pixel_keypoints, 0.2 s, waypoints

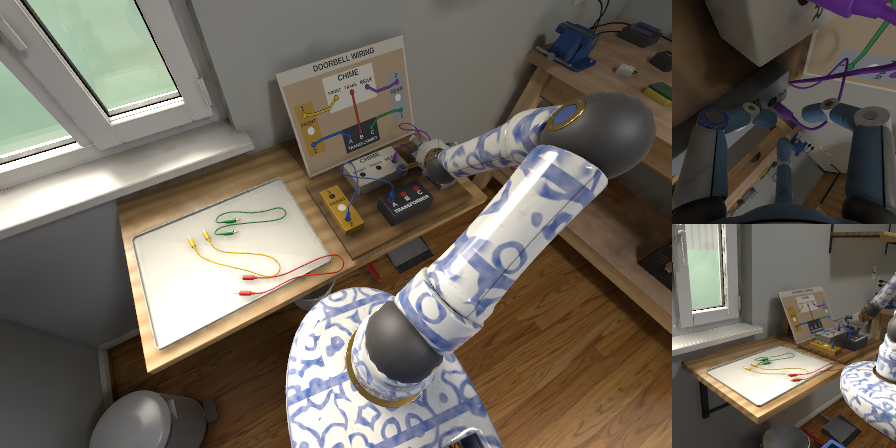R 275 -216 882, 15 -36 92, 14 -91 -39, 35, tips 0 -17 132, 26 15 133, -26 15 133. Base. Camera 1538, 0 -55 -84

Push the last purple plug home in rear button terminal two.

R599386490589401492593379506t500500500i494496499m506496499 B500500500
